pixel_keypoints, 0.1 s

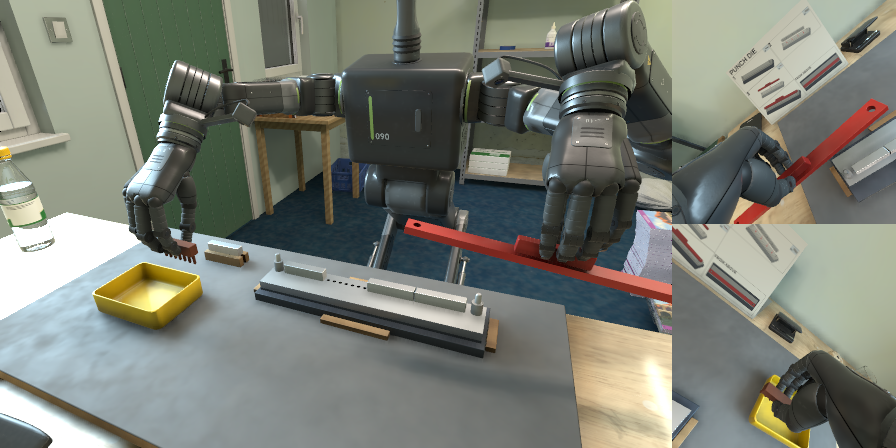R -229 27 571, 4 90 44, -40 41 -82, 10, tips 16 33 124, 21 58 125, 4 58 125, -13 57 122, -27 54 109. L 239 22 434, 4 90 43, 40 -41 82, 8, tips 15 -34 124, 21 -57 125, 5 -57 126, -13 -55 122, -27 -53 109. Base. Camera 1190, -4 -90 -43

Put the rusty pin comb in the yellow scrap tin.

R292415509319528500308537515t499509498i500494498m500497499r501499500l500500500 L739365500714520492715533507t500489497i499506498m500503499r501503499l499499500 B500500500
